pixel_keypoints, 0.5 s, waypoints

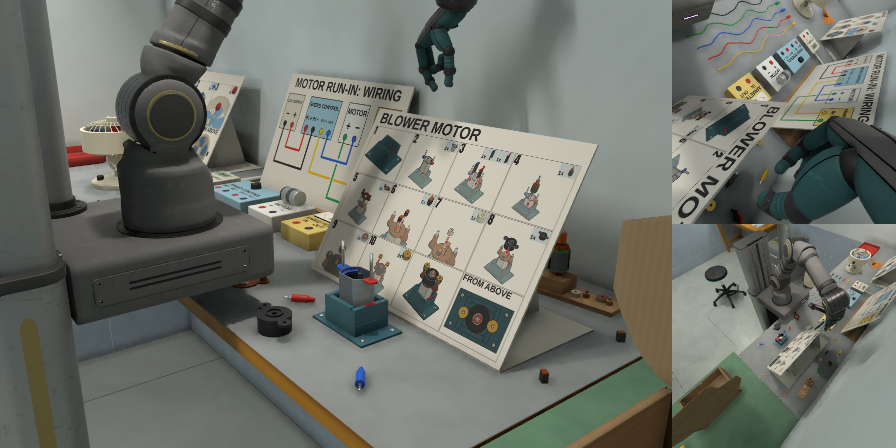R 165 -224 1007, 20 97 12, -51 0 86, 11, tips 12 23 104, 13 56 105, 5 36 63. Base. Camera 411, -1 -95 -30

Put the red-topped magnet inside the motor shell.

R590174502611285500597291504t500500500i499500500m500500499 B598500500
